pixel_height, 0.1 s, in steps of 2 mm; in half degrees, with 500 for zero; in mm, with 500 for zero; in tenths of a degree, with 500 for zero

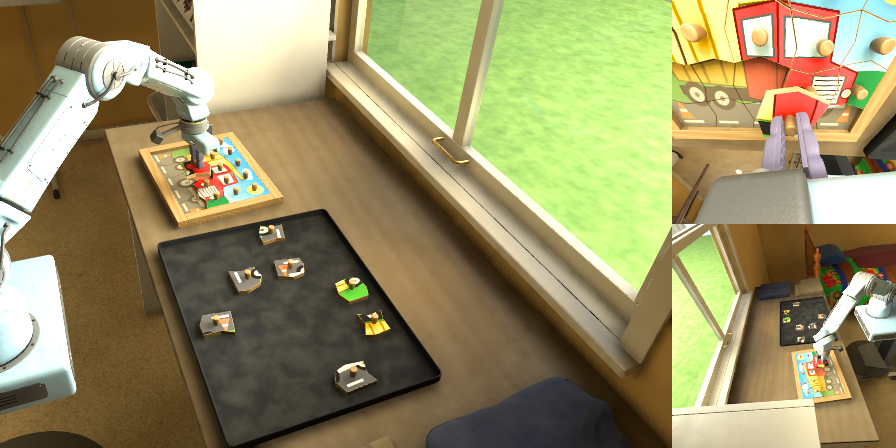R -287 845 1327, -1 100 -1, 69 -1 -73, 13. Base. Camera 1689, 4 61 79, 100 -7 0

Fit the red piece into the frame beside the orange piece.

R196157415501491499496 B500500500
